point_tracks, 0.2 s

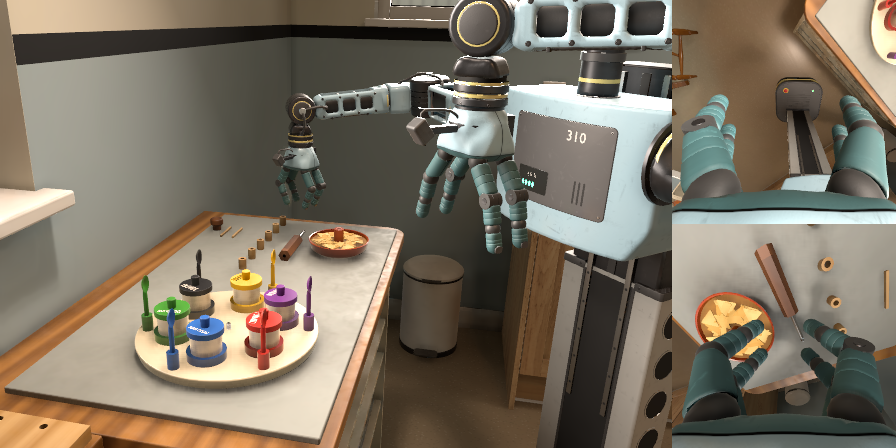R -86 -59 1468, -2 95 32, -81 -20 55, 40, tips 18 -28 131, 19 28 131, -19 28 131, -19 -28 131. L 156 -4 709, -2 94 33, -46 -30 83, 112, tips 19 66 131, 19 -66 131, -19 -66 131, -19 66 131. Base. Camera 561, 2 -94 -33
0: (299.6, 150.4, 1.429)
1: (309.3, 201.1, 1.451)
2: (290.3, 196.7, 1.484)
3: (0.018, -0.028, 0.131)
4: (0.019, 0.028, 0.131)
5: (-0.019, 0.028, 0.131)
6: (-0.019, -0.028, 0.131)
10: (477.2, 118.1, 0.670)
11: (433.9, 204.8, 0.764)
12: (506.6, 237.8, 0.654)
13: (0.019, 0.066, 0.131)
14: (0.019, -0.066, 0.131)
15: (-0.019, -0.066, 0.131)
16: (-0.019, 0.066, 0.131)
base: (0.000, 0.000, 0.000)

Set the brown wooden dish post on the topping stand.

0: (298.0, 161.0, 1.450)
1: (309.0, 210.1, 1.478)
2: (287.3, 206.7, 1.501)
3: (0.018, -0.029, 0.131)
5: (-0.019, 0.027, 0.131)
6: (-0.019, -0.027, 0.131)
10: (477.3, 118.2, 0.670)
11: (434.0, 204.8, 0.764)
12: (506.7, 237.9, 0.654)
